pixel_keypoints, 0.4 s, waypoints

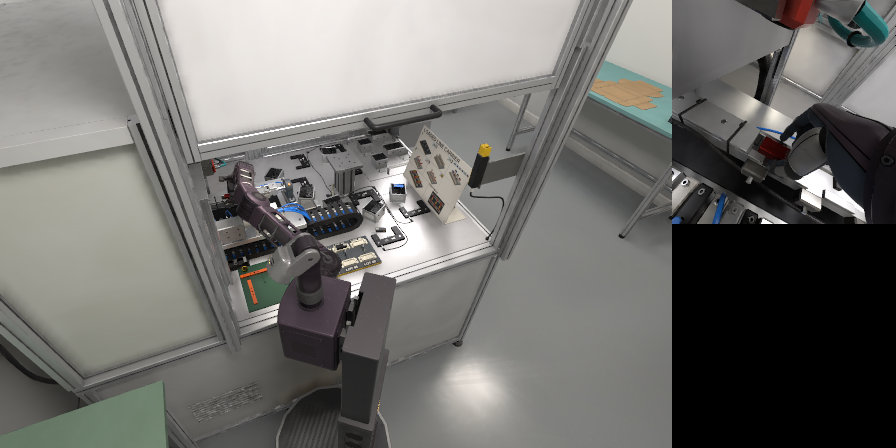R -444 -127 1582, -29 77 57, -37 -64 67, 19, tips 12 17 105, 13 61 106, 6 37 62, -9 34 55, -18 33 50. Base. Camera 1252, 0 -72 -69

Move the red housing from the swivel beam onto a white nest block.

R398418501395456504393451499t500507500i500493500m500500500r500500500l500500499 B500500500
